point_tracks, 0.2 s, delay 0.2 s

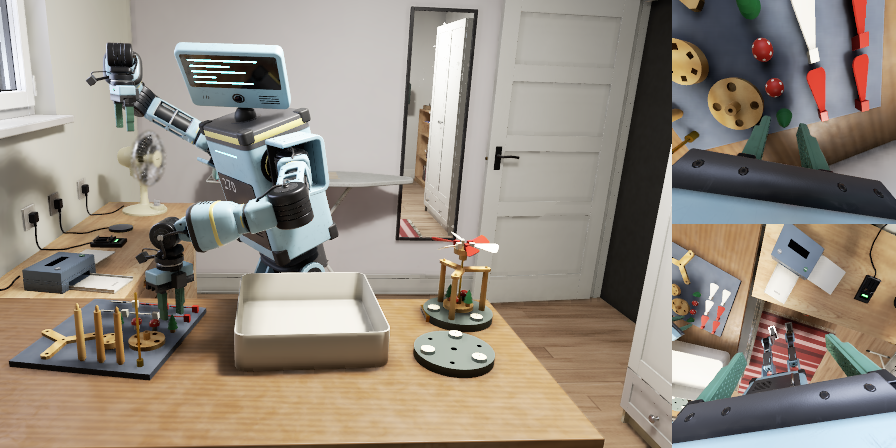R -651 -304 1681, -3 96 27, -58 -24 78, 110. L -416 223 1382, -3 96 26, 59 -19 79, 38. Base. Camera 666, 3 -96 -27
0: (121.1, 84.4, 1.649)
1: (129.8, 126.6, 1.630)
2: (118.2, 122.6, 1.732)
10: (168.8, 266.3, 1.350)
11: (180.2, 307.4, 1.404)
12: (161.5, 314.6, 1.359)
base: (0.000, 0.000, 0.000)

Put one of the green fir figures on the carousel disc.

0: (121.0, 84.4, 1.649)
1: (129.7, 126.6, 1.630)
2: (118.1, 122.6, 1.731)
10: (169.3, 280.5, 1.360)
11: (180.6, 320.8, 1.414)
12: (162.0, 328.4, 1.368)
